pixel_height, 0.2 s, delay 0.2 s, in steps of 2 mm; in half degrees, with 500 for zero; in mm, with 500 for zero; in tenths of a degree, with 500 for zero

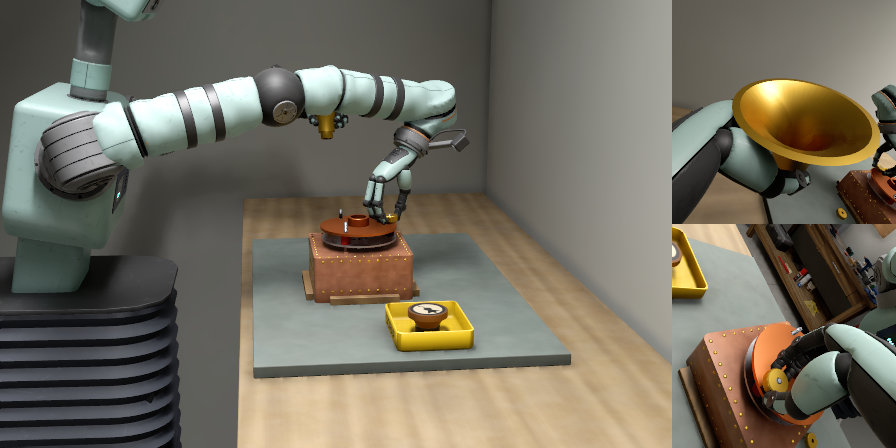R 86 384 1555, 0 100 0, -85 0 -53, 18, tips 10 24 104, 20 55 105, 5 54 104. L -22 285 1971, 9 31 -95, -100 0 -9, 28, tips 13 -19 104, 20 -58 105, 5 -59 105. Base. Camera 1363, 0 25 97, 100 1 0

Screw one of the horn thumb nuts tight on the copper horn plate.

R389216489500577499485t505519494i499494498m500495498 L325121539500500500485t502488498i499506498m500506498 B500500500
